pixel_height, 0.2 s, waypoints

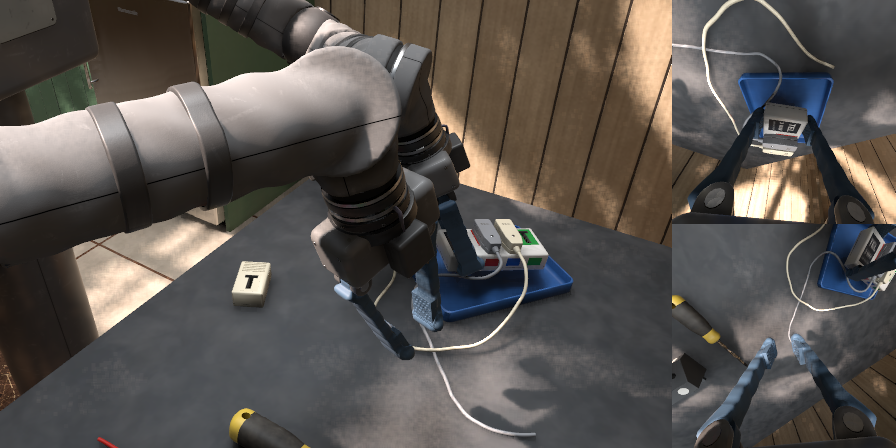R 75 413 419, 29 95 13, 72 -30 62, 24. L 163 472 631, 41 91 6, -14 0 99, 59. Camera 535, 0 57 82, 100 -1 0

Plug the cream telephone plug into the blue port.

R445359088480505513500 L459244064500500500490
